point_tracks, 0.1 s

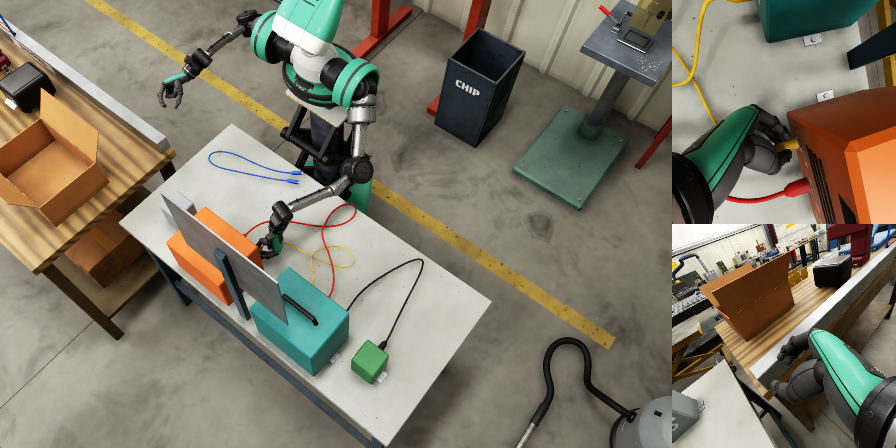R -654 -471 2265, -13 99 10, -99 -14 8, 32, tips 15 23 125, 24 70 125, 6 71 125, -10 40 66, -21 39 60. L -286 99 2097, -80 28 53, -54 -72 -43, 9, tips 12 -36 123, 21 -62 125, 2 -60 126, -10 -42 56, -22 -41 51. Base. Camera 1936, -1 -49 -87
0: (172.1, 72.8, 2.253)
1: (175.4, 104.4, 2.263)
2: (162.6, 102.8, 2.267)
3: (0.015, 0.023, 0.125)
4: (0.024, 0.070, 0.125)
5: (0.006, 0.071, 0.125)
6: (-0.010, 0.040, 0.066)
7: (-0.021, 0.039, 0.060)
10: (281.4, 241.4, 2.034)
11: (254.2, 247.2, 2.091)
12: (259.0, 252.9, 2.104)
13: (0.012, -0.036, 0.123)
14: (0.021, -0.062, 0.125)
15: (0.002, -0.060, 0.126)
16: (-0.010, -0.042, 0.056)
17: (-0.022, -0.041, 0.051)
base: (0.000, 0.000, 0.000)

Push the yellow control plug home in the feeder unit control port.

0: (171.6, 73.3, 2.253)
1: (174.9, 104.9, 2.264)
2: (162.2, 103.3, 2.268)
4: (0.023, 0.070, 0.125)
5: (0.006, 0.071, 0.126)
7: (-0.021, 0.039, 0.059)
10: (279.3, 242.2, 2.032)
11: (252.8, 248.7, 2.090)
12: (256.0, 252.6, 2.099)
13: (0.021, -0.073, 0.103)
14: (0.020, -0.040, 0.116)
15: (0.005, -0.040, 0.114)
17: (-0.021, -0.041, 0.052)
